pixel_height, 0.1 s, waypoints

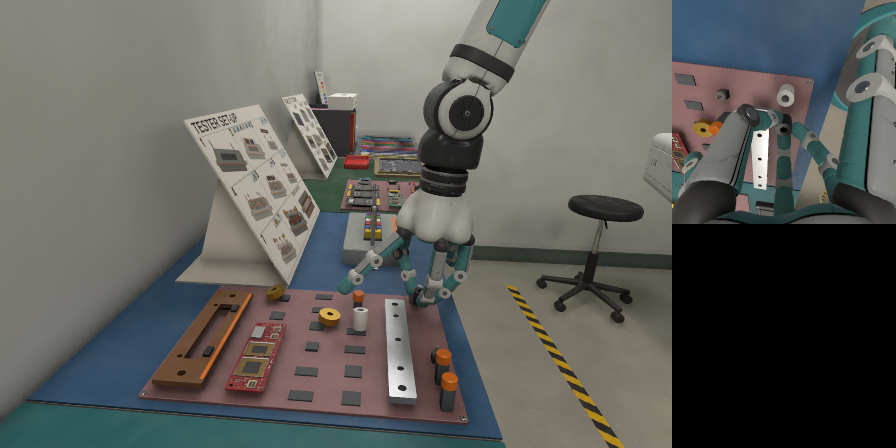R 127 284 540, -9 100 1, 60 6 -80, 15, tips 0 -16 146, 111 -36 131, 10 12 148, -9 12 148, -112 -37 129. Camera 322, 1 32 95, 100 -2 0

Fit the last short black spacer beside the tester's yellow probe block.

R419263075500500500486t500505498i503499497m496495497r504496498l500500500
